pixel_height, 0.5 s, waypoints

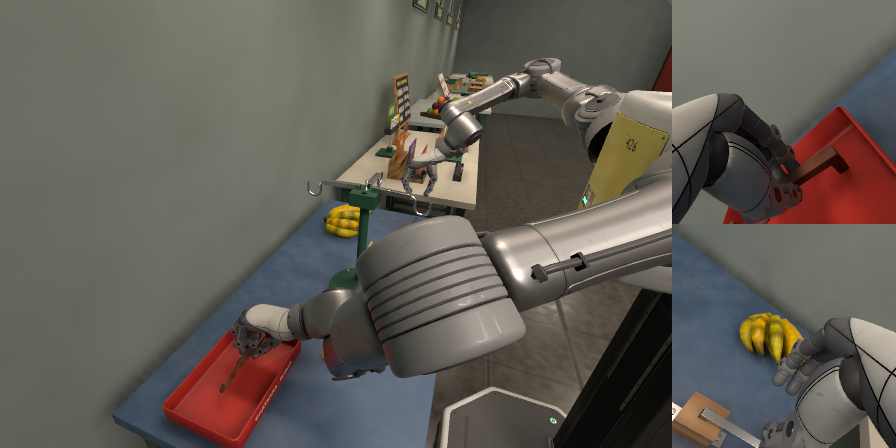R 280 425 1014, 0 100 0, -93 0 37, 36, tips 14 25 134, 26 77 135, 7 77 135, -10 43 71. L -159 557 479, -42 91 -3, 86 39 -34, 7, tips 16 -37 134, 26 -60 135, 7 -60 135, -11 -47 60. Base. Camera 616, 1 48 88, 100 -3 0

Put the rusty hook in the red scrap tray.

R417190190500499500499t500500500i500500500m500500500r500500499 L250350050500501500493t502484494i498509497m499508496r500500500 B500500500
